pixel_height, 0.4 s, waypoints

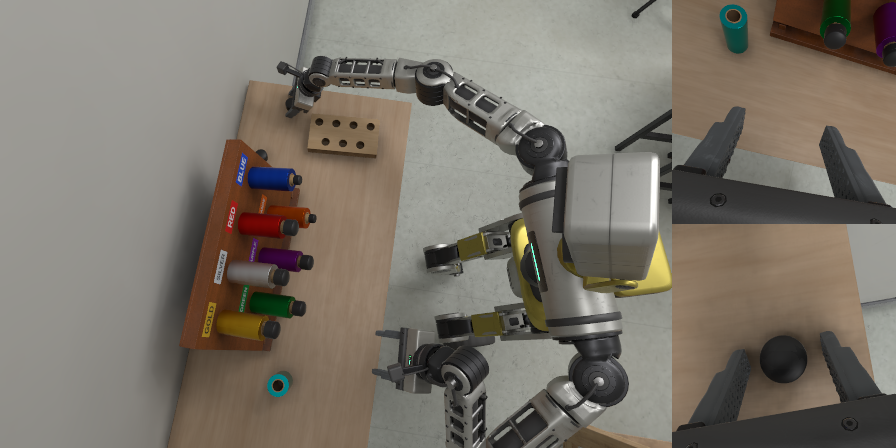R -136 1211 657, -47 88 5, 10 0 99, 60. L 88 943 -42, -58 81 9, 11 -3 99, 64. Base. Camera 1228, 0 97 23, 100 0 0

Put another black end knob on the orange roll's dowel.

R290103017500500500465 L380352285 B500500500
